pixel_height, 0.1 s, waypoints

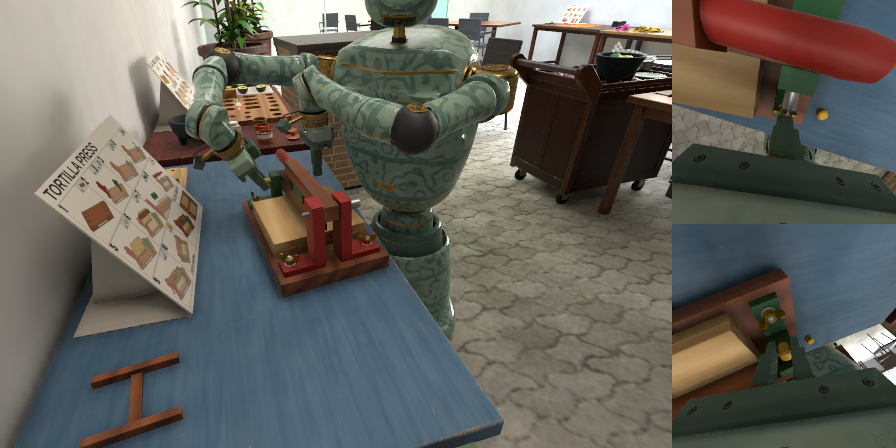R -192 390 870, 38 84 40, -38 -25 89, 19. L -59 388 926, 1 100 -1, -38 1 92, 0. Base. Camera 483, -2 51 86, 100 3 0

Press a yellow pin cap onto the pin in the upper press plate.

R262181093499501501481 L316170095 B500500500
